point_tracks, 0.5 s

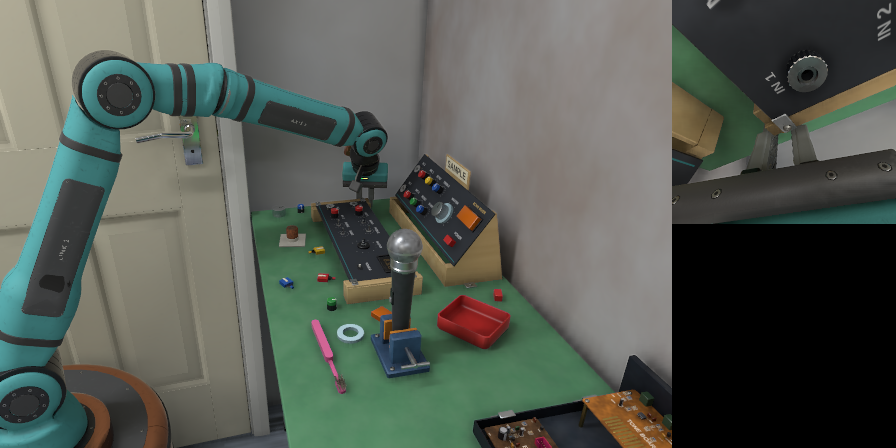R 77 -59 1373, 4 67 74, -100 -4 9, 16. Camera 571, -1 -90 -44
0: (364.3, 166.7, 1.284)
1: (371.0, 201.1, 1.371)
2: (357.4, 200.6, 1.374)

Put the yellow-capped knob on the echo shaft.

0: (358.9, 145.6, 1.260)
1: (368.3, 182.8, 1.342)
2: (361.1, 181.7, 1.349)
